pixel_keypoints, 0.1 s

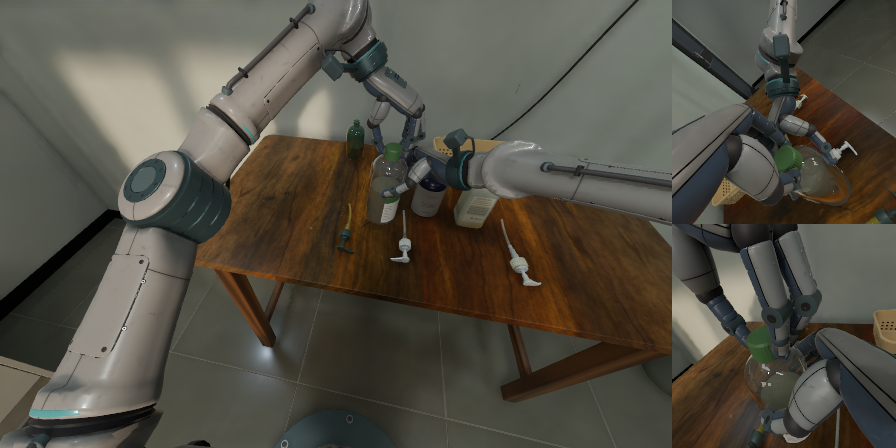R 107 -92 529, -76 37 53, 11 -73 67, 63, tips 14 9 123, 21 89 123, 4 87 123, -13 84 120, -28 83 106. L 106 -140 475, 0 68 73, -97 -18 17, 25, tips 15 -28 121, 21 -69 123, 4 -68 122, -13 -64 119, -28 -66 108. Camera 494, 0 -68 -73

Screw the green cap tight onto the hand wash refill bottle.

R607387500551448509550418491t502545482i500477500m500481497r500494500l500500500 L569279487546384489568387490t501500500i500499500m501500500r500500500l500500500
